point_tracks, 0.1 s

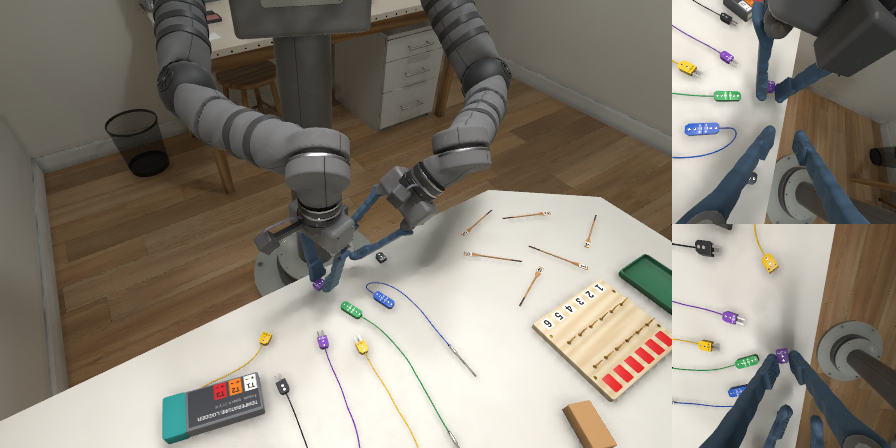R -21 94 684, 1 70 72, -72 -49 49, 15. L 30 36 720, -66 60 46, -52 -80 30, 26. Camera 1381, -1 -69 -72
0: (320.4, 229.9, 0.598)
1: (330.0, 282.2, 0.675)
2: (316.0, 271.1, 0.692)
10: (399.0, 202.4, 0.665)
11: (344.8, 232.6, 0.727)
12: (358.2, 253.1, 0.713)

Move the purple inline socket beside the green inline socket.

0: (328.0, 226.1, 0.610)
1: (334.5, 274.2, 0.693)
2: (324.6, 270.1, 0.700)
10: (402.1, 196.9, 0.670)
11: (348.1, 227.4, 0.732)
12: (361.2, 247.6, 0.718)
